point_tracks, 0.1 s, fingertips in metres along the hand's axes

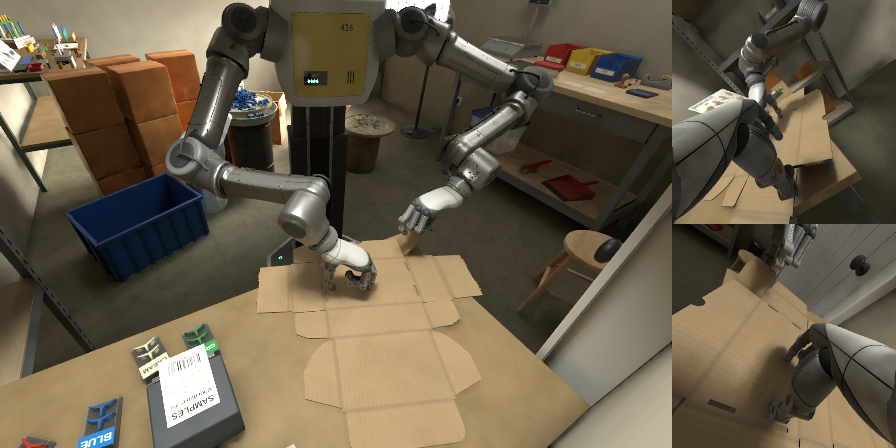R 34 146 779, -3 82 57, 100 2 2, 44, tips 12 10 132, 16 92 132, 6 47 80, -11 44 71. L 200 25 858, -30 82 48, 83 -3 56, 27, tips 15 -21 122, 17 -81 123, 6 -47 80, -11 -43 72. Base. Camera 618, 3 -78 -63
0: (352.2, 244.8, 0.710)
1: (335.9, 284.0, 0.778)
2: (362.6, 284.5, 0.779)
3 thumb: (0.012, 0.010, 0.132)
4 index: (0.016, 0.092, 0.132)
5 middle: (0.006, 0.047, 0.080)
6 ring: (-0.011, 0.044, 0.071)
10: (431.4, 192.7, 0.800)
11: (417.3, 232.1, 0.871)
12: (404.8, 232.8, 0.845)
13 thumb: (0.015, -0.021, 0.122)
14 index: (0.017, -0.081, 0.123)
15 middle: (0.006, -0.047, 0.080)
16 ring: (-0.011, -0.043, 0.072)
base: (0.000, 0.000, 0.000)

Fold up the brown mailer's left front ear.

0: (351.7, 246.2, 0.713)
1: (336.0, 284.9, 0.782)
2: (362.3, 285.4, 0.782)
3 thumb: (0.012, 0.011, 0.132)
4 index: (0.016, 0.093, 0.132)
6 ring: (-0.011, 0.044, 0.072)
10: (421.7, 190.5, 0.792)
11: (407.5, 230.4, 0.862)
12: (395.6, 231.0, 0.837)
13 thumb: (0.015, -0.024, 0.121)
